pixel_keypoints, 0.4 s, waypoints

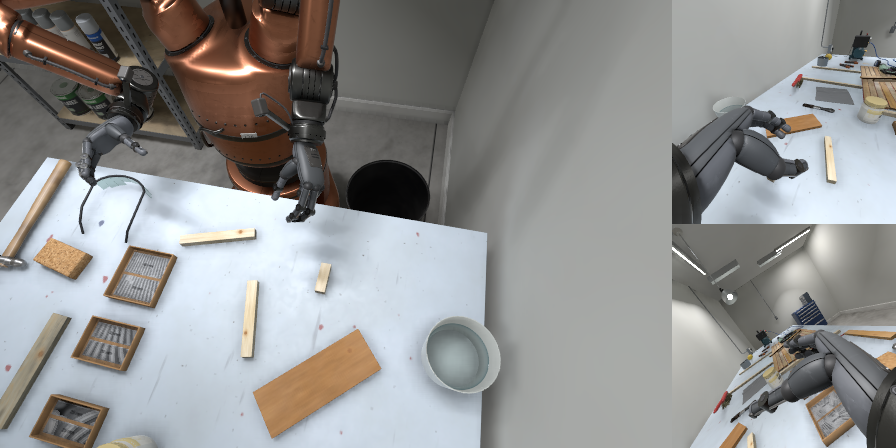R -403 -112 625, 58 72 -38, -81 48 -33, 81, tips 13 -10 103, 18 89 104, 3 90 105, -11 90 102. L -91 -32 611, -56 72 42, -60 -70 40, 43, tips 13 -12 105, 20 -68 105, 5 -67 105, -8 -34 56. Camera 749, -5 -45 -89

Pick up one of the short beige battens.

R259347500 L432445611413476657417518655t500501500i500500500m500500500r500500500
